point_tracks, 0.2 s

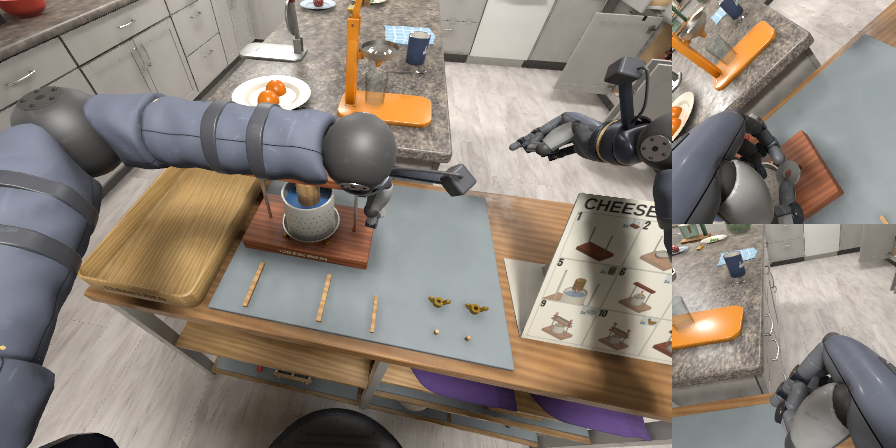R 341 -145 546, -58 16 80, 55 -64 53, 0, tips 21 44 80, 17 47 124, 6 43 75, -10 40 66, -22 39 60. L 68 -20 493, 0 63 77, -29 74 -60, 10, tips 17 -29 107, 18 -63 108, 6 -45 63, -10 -43 56, -22 -42 51. Base. Head 2 51. Camera 600, 0 -63 -77
0: (599.1, 117.4, 0.451)
1: (514.7, 148.7, 0.541)
2: (517.0, 143.3, 0.552)
3: (0.021, 0.044, 0.080)
4: (0.017, 0.047, 0.124)
5: (0.006, 0.043, 0.075)
6: (-0.010, 0.040, 0.066)
7: (-0.022, 0.039, 0.060)
10: (383.9, 153.5, 0.400)
11: (373.0, 217.6, 0.484)
12: (376.7, 205.0, 0.502)
13: (0.017, -0.029, 0.107)
14: (0.018, -0.063, 0.108)
15: (0.006, -0.045, 0.063)
16: (-0.010, -0.043, 0.056)
17: (-0.022, -0.042, 0.051)
base: (0.000, 0.000, 0.000)
head: (0.038, 0.884)

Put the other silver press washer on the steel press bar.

0: (599.0, 117.5, 0.451)
1: (514.6, 148.8, 0.541)
2: (517.0, 143.4, 0.552)
4: (0.017, 0.048, 0.125)
10: (373.2, 116.1, 0.393)
11: (364.7, 185.8, 0.480)
12: (367.4, 178.0, 0.492)
13: (0.017, -0.032, 0.104)
14: (0.018, -0.058, 0.106)
16: (-0.011, -0.043, 0.056)
17: (-0.021, -0.042, 0.051)
head: (0.039, 0.883)
